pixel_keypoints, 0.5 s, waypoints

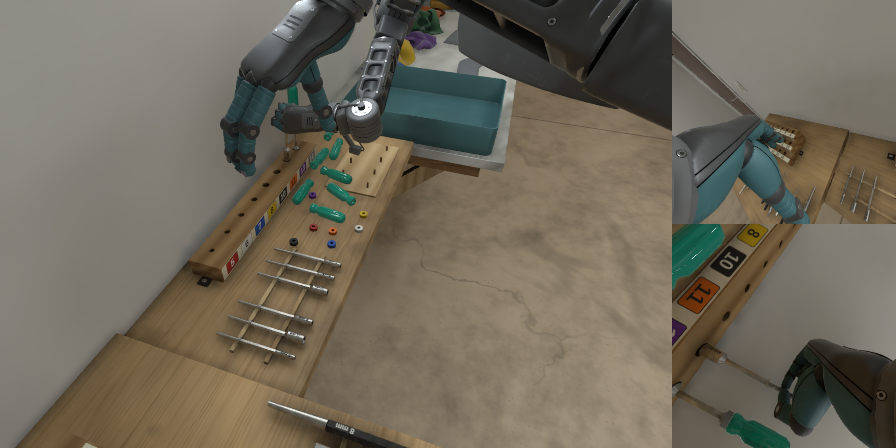R -126 -266 1071, -50 -46 73, -86 32 -39, 0, tips 18 36 106, 19 53 108, 7 44 63, -10 42 56. L -56 -94 487, 0 76 65, 79 -39 46, 96, tips 15 12 123, 21 -106 124, 4 -106 125, -13 -107 122. Base. Camera 667, 0 -76 -65

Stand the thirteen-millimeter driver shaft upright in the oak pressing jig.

R468362510452337511441340508t501505497i501495497m500500500r500500501 L439197500 B500500500
